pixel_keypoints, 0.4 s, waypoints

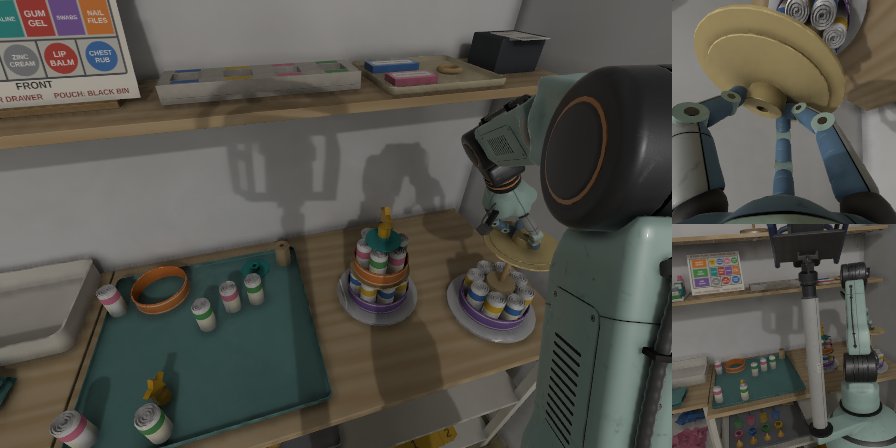R 394 9 682, 53 58 62, -22 -61 76, 26, tips 0 -52 146, 6 2 147, -5 1 147. Base. Camera 730, 0 -78 -63

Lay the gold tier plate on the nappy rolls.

R670444558688506549672484556t500520497i476488482m523488482 B500500500
